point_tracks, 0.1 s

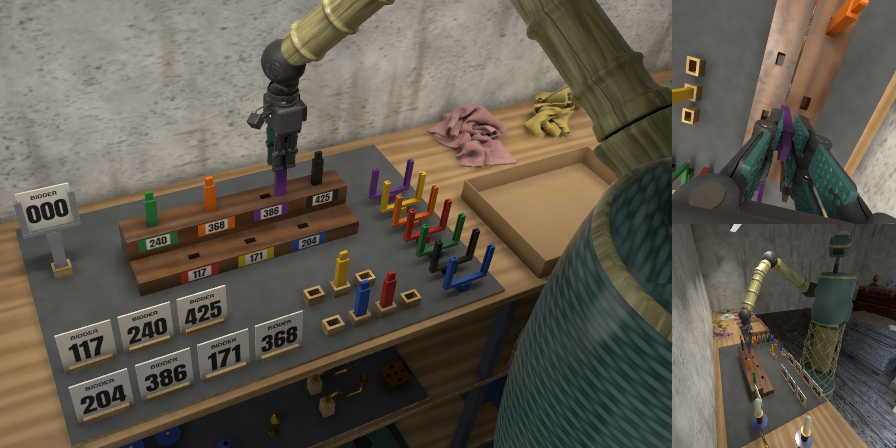R -117 -140 1501, -7 75 66, -46 -61 64, 13. Base. Camera 1121, 8 -75 -66
0: (281.5, 110.0, 1.421)
1: (283.5, 162.1, 1.490)
2: (277.2, 153.5, 1.511)
base: (0.000, 0.000, 0.000)

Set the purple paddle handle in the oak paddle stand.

0: (267.8, 106.9, 1.438)
1: (268.8, 156.7, 1.511)
2: (265.1, 151.4, 1.524)
